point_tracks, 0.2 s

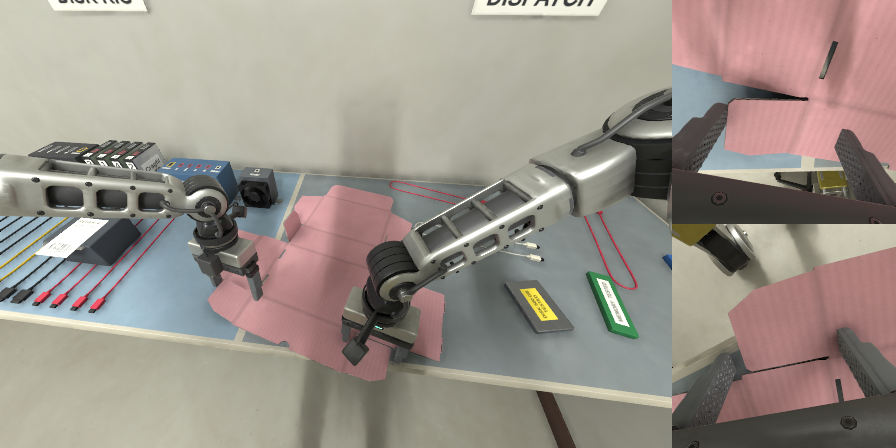R 66 223 441, -4 78 63, -93 -26 26, 88. L -207 130 498, 0 82 57, 94 20 -29, 93. Base. Head 0 45. Camera 484, 0 -71 -70
0: (381.7, 307.3, 0.366)
1: (400.3, 355.4, 0.427)
2: (343.5, 332.5, 0.455)
10: (219.3, 240.7, 0.429)
11: (258.5, 293.1, 0.482)
12: (213.9, 278.2, 0.514)
base: (0.000, 0.000, 0.000)
head: (-0.002, 0.783)

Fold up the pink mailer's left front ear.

0: (378.7, 309.7, 0.374)
1: (400.2, 358.1, 0.432)
2: (342.6, 336.1, 0.462)
10: (223.8, 234.9, 0.408)
11: (264.6, 290.3, 0.459)
12: (219.7, 275.9, 0.493)
